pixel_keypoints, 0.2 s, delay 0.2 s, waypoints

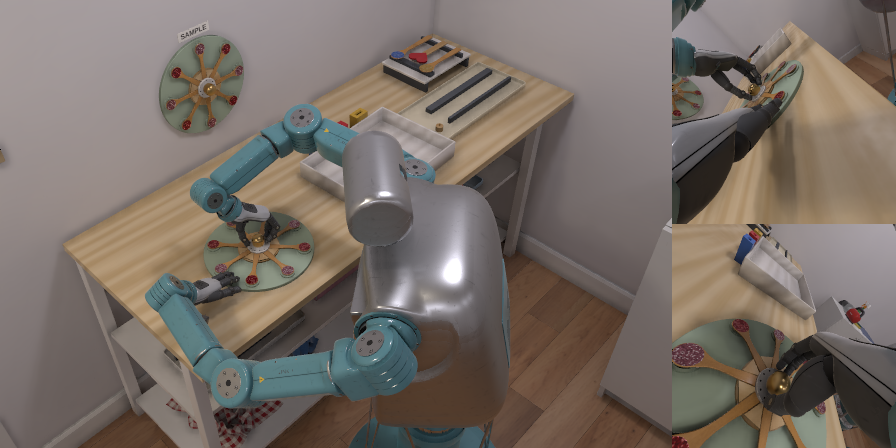R -201 37 1831, 2 73 68, 92 -28 27, 41, tips 15 19 125, 24 75 125, 7 75 126. L -294 213 1727, 4 67 74, -43 68 -59, 29, tips 56 -104 74, 27 -143 96, 4 -153 102. Base. Camera 2120, -2 -73 -68

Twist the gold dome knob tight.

R416468500413521505430520497t500506500i500491500m500489500 L370587504373643504381627499t500501500i500500499m500515514 B500500500
